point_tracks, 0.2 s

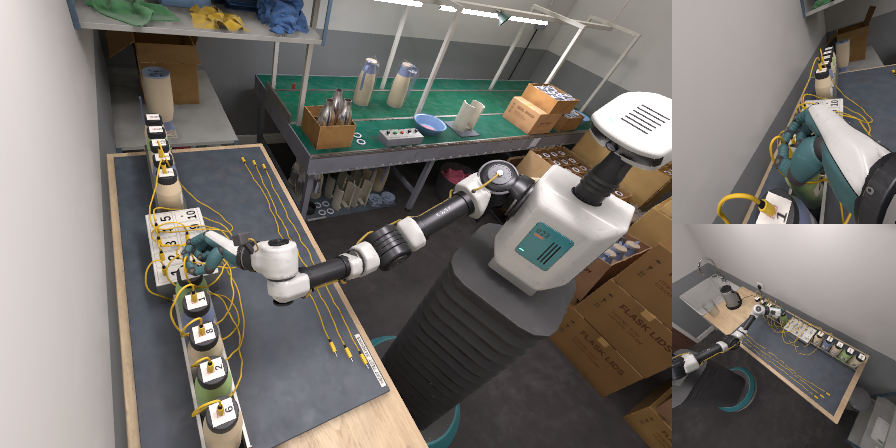R -333 90 744, -85 53 0, -45 -73 51, 0, tips 19 38 105, 19 53 107, 7 45 62, -10 43 56, -22 42 51. Base. Camera 870, 21 -70 -68
0: (229.4, 235.1, 0.744)
1: (183.7, 267.7, 0.739)
2: (181.7, 260.4, 0.749)
3: (0.019, 0.038, 0.105)
4: (0.019, 0.053, 0.107)
5: (0.007, 0.045, 0.062)
6: (-0.010, 0.043, 0.056)
7: (-0.022, 0.042, 0.051)
base: (0.000, 0.000, 0.000)

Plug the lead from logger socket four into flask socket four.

0: (228.8, 237.7, 0.752)
1: (184.1, 270.1, 0.749)
2: (182.1, 262.9, 0.759)
3: (0.020, 0.051, 0.098)
4: (0.022, 0.039, 0.099)
5: (0.007, 0.044, 0.063)
